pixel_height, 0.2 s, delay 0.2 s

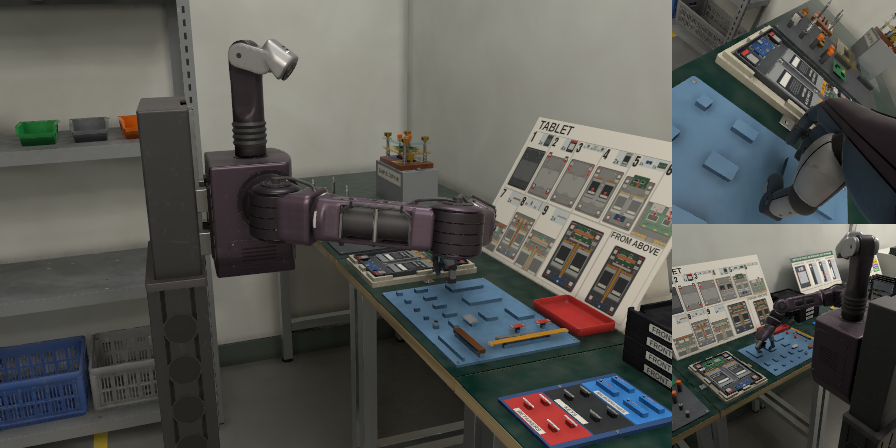R 221 532 1354, -7 100 1, -27 -2 96, 21, tips 13 16 91, 14 63 92, 5 37 62, -8 34 55, -18 33 50. Base. Camera 565, -1 28 96, 100 2 0

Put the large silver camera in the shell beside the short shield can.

R438297032498501499499t500500500m500500499r500500500l500500500 B500500500
